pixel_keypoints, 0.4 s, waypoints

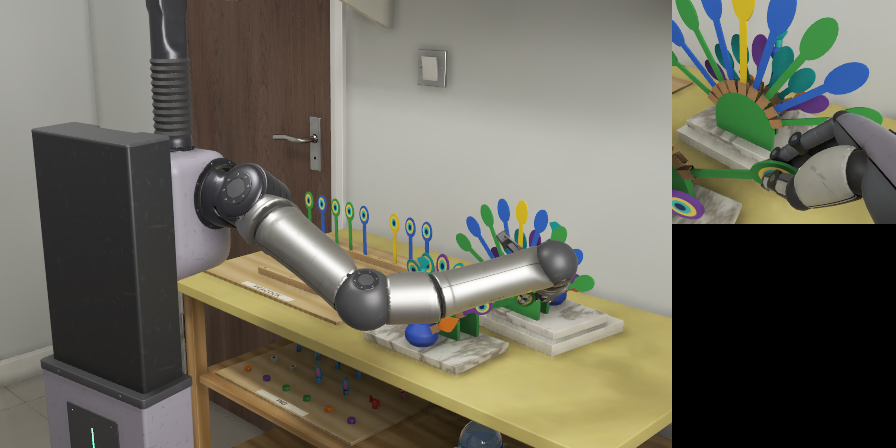R 326 128 1529, -40 57 72, 76 -23 61, 0, tips 12 35 104, 19 43 105, 5 44 105, -9 36 47. Base. Camera 660, -1 -96 -27

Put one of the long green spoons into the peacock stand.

R729551498685610498692605498t507536476i495479489m499483489r500500501 B500500501
